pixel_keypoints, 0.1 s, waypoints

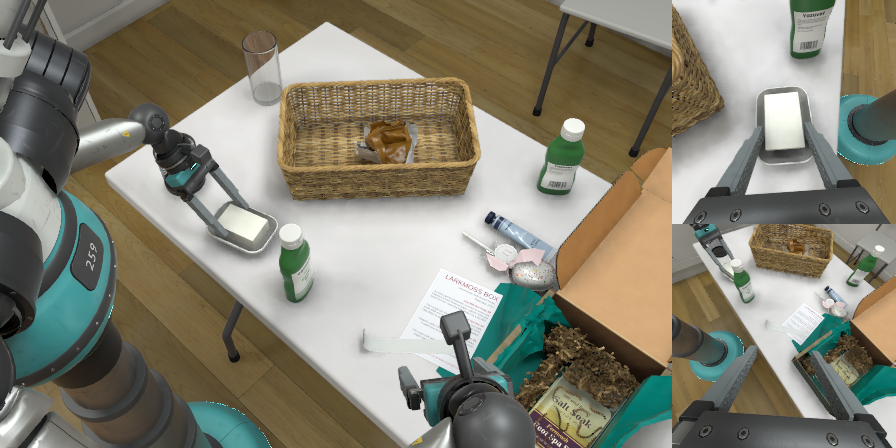R 126 175 802, -3 -2 100, 99 -12 3, 79. L -193 -12 1249, 54 69 49, -47 72 -50, 58. Camera 1029, -4 -59 -80

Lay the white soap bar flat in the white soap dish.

R627760500564725500645710500 L349408487378504486403455488
